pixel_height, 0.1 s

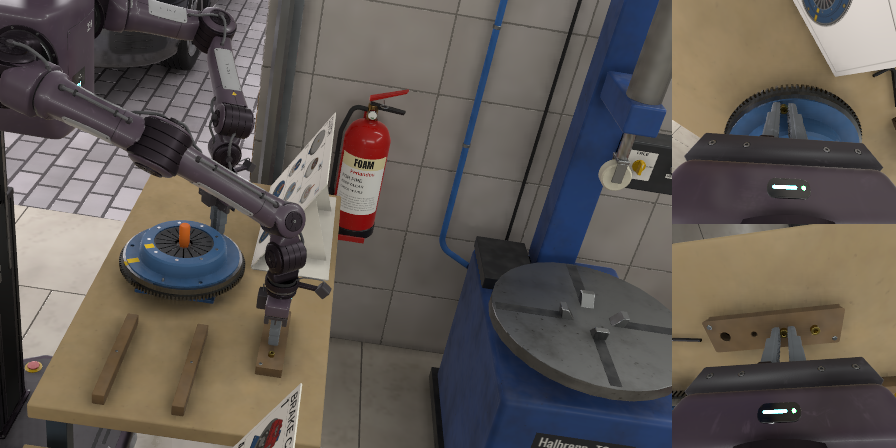R 32 1083 1326, 0 100 0, -6 0 -100, 11. L -133 1036 1652, 0 100 0, 69 0 -72, 11. Base. Camera 1119, 8 51 86, 99 -15 0

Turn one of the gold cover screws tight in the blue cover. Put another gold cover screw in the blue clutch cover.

R273336036500500500489 L217226083500553500489 B500500500
